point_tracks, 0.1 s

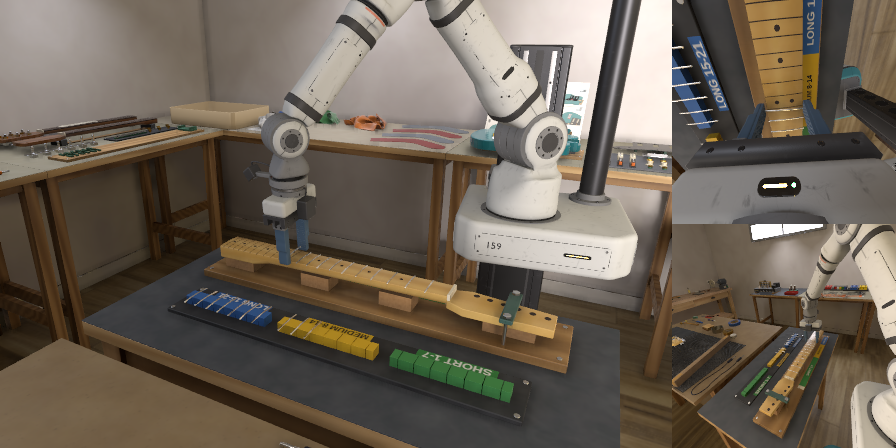R -80 51 956, 4 91 42, 47 -38 79, 54. Base. Camera 456, 0 -94 -35
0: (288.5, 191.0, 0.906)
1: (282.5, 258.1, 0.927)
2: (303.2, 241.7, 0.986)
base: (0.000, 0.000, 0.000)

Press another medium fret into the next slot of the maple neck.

0: (291.5, 190.8, 0.916)
1: (284.5, 256.8, 0.934)
2: (302.5, 244.4, 0.986)
